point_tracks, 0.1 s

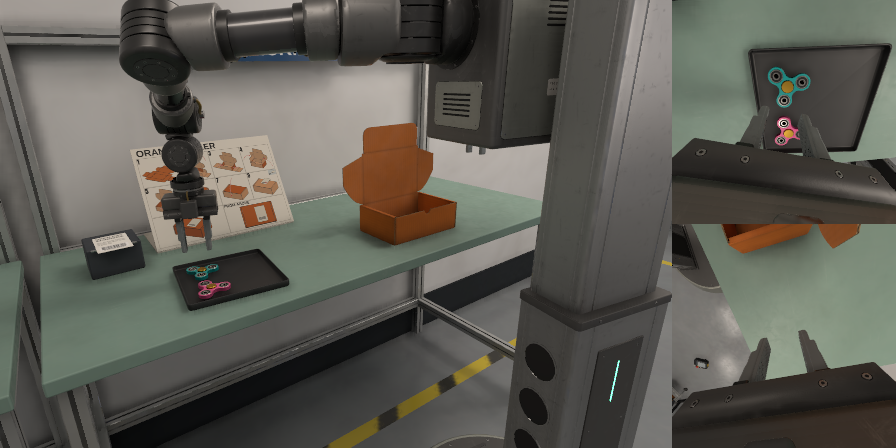R 439 -234 1334, 3 95 32, -54 -25 80, 41. L -314 47 960, 3 94 33, 97 -10 20, 42. Base. Camera 434, -3 -95 -32
0: (477.8, 109.2, 1.296)
1: (482.8, 149.7, 1.310)
2: (467.2, 147.6, 1.359)
10: (188.6, 192.6, 0.920)
11: (210.2, 242.5, 0.966)
12: (181.8, 245.5, 0.953)
base: (0.000, 0.000, 0.000)

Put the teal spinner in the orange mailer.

0: (477.7, 109.2, 1.296)
1: (482.7, 149.7, 1.310)
2: (467.1, 147.5, 1.359)
10: (189.5, 196.5, 0.923)
11: (211.0, 246.1, 0.968)
12: (182.6, 249.1, 0.956)
